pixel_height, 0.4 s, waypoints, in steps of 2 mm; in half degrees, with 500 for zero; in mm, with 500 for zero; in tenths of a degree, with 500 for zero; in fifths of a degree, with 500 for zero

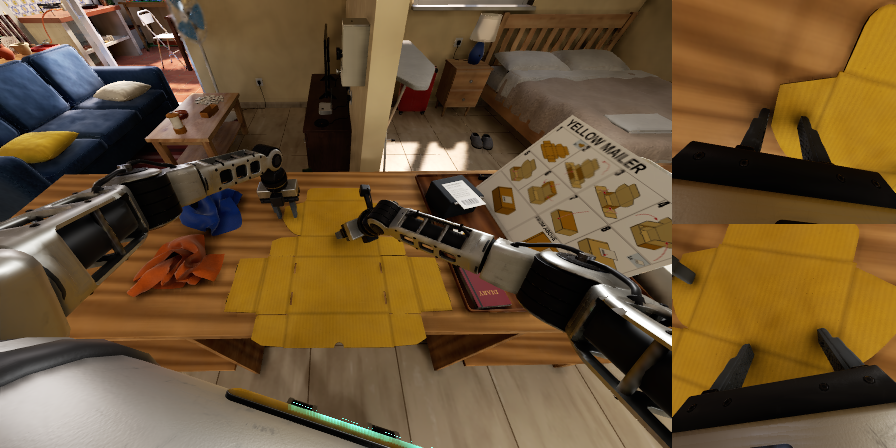R 52 529 427, -26 82 51, 89 0 45, 88. L -158 533 495, 8 100 0, 100 -8 1, 40. Base. Head 14 50. Camera 1347, 0 76 65, 100 0 0

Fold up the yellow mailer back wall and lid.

R352231403498500499501 L292213406500500499499 B500500500 E499500
